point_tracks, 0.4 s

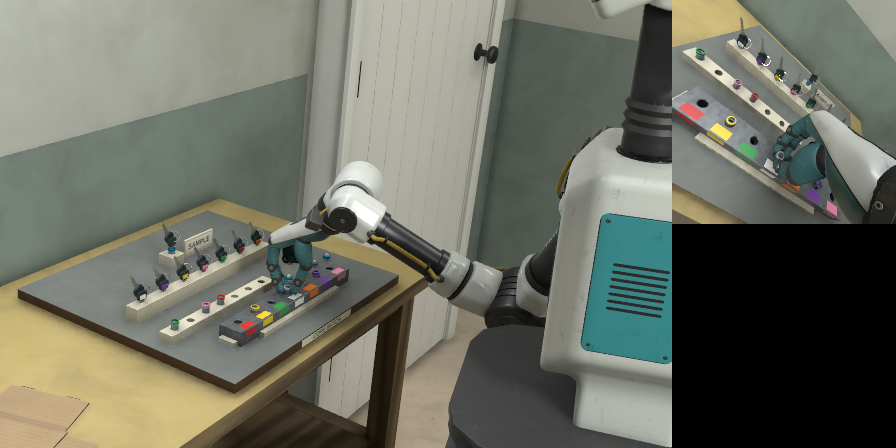R -80 103 1623, -8 92 38, -87 -25 41, 6, tips 15 35 124, 24 56 126, 7 56 125, -10 42 60, -21 40 54. Base. Camera 773, 9 -92 -38
0: (292.0, 218.1, 1.578)
1: (293.9, 285.9, 1.618)
2: (280.7, 281.7, 1.629)
3: (0.015, 0.035, 0.124)
4: (0.024, 0.056, 0.126)
5: (0.007, 0.056, 0.125)
6: (-0.010, 0.042, 0.060)
7: (-0.021, 0.040, 0.054)
base: (0.000, 0.000, 0.000)

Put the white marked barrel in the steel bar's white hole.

0: (292.2, 218.0, 1.578)
1: (293.3, 285.6, 1.619)
2: (281.6, 281.8, 1.629)
3: (0.015, 0.036, 0.124)
4: (0.024, 0.055, 0.126)
5: (0.007, 0.055, 0.125)
6: (-0.010, 0.042, 0.061)
